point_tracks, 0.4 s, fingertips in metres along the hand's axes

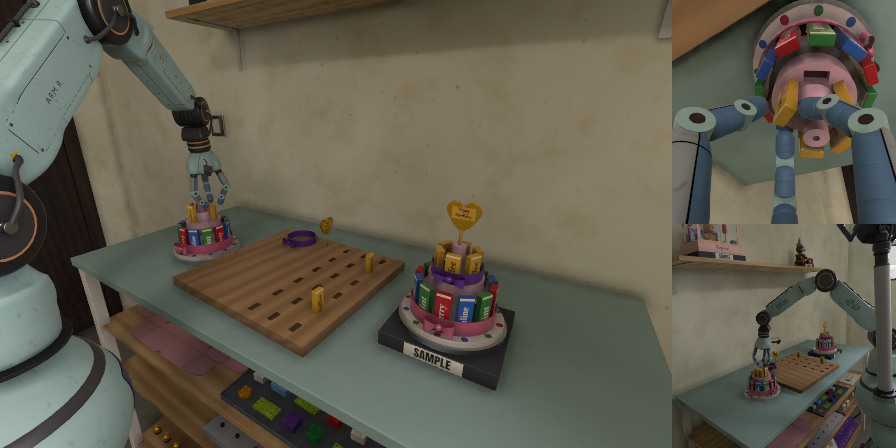R -368 -70 990, 5 89 45, -100 3 5, 30, tips 0 -24 147, 19 11 146, -19 12 146. Base. Camera 1286, 0 -94 -34
0: (201.7, 159.8, 0.936)
1: (219.1, 199.1, 0.989)
2: (202.6, 199.6, 0.991)
3 thumb: (0.000, -0.024, 0.147)
4 index: (0.019, 0.011, 0.146)
5 middle: (-0.019, 0.012, 0.146)
base: (0.000, 0.000, 0.000)

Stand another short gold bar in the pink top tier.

0: (221.8, 144.8, 0.896)
1: (238.7, 187.2, 0.944)
2: (220.9, 187.2, 0.951)
4 index: (0.021, 0.012, 0.146)
5 middle: (-0.021, 0.013, 0.147)
